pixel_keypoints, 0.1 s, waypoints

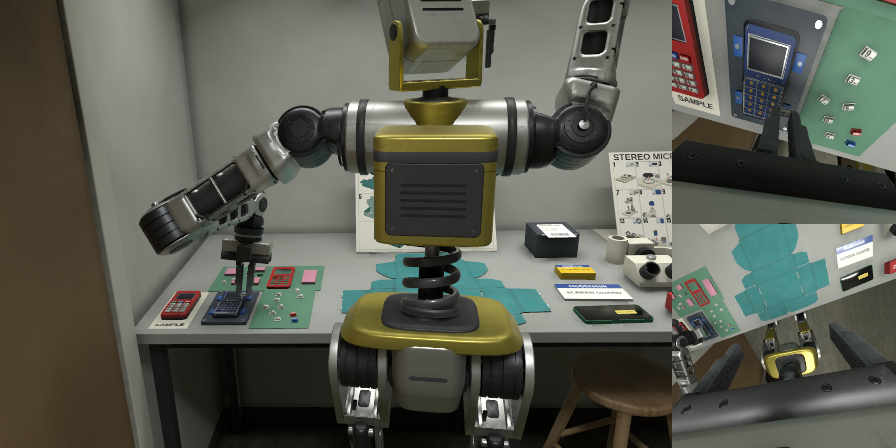R 258 -341 1131, 3 95 31, 98 3 -17, 110. L -218 156 1265, -10 99 12, 99 11 -2, 12. Base. Camera 589, -3 -95 -31

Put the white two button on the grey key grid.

R623166500 L402524509400599503390597503 B499500500
